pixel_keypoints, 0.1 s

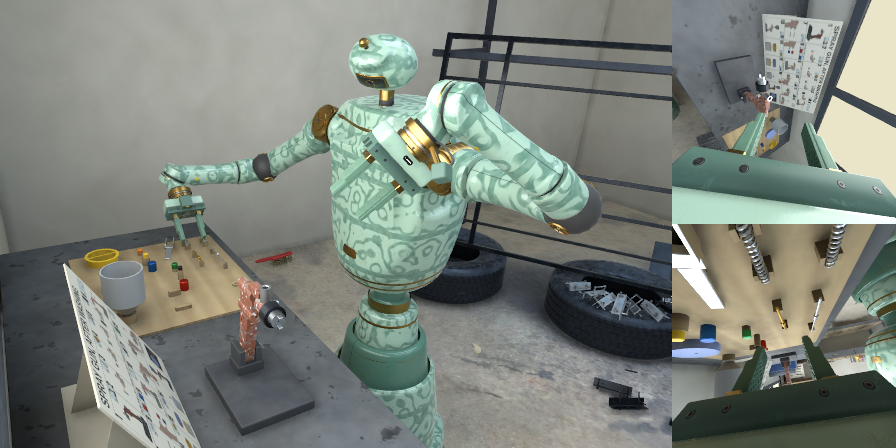R -417 35 1539, 37 86 -36, 85 -15 50, 50. L 24 -38 824, -74 64 22, -65 -59 -48, 52. Base. Camera 708, 4 -93 -37

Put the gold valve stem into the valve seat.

R347471503351524508365520498 L573386500 B500500500
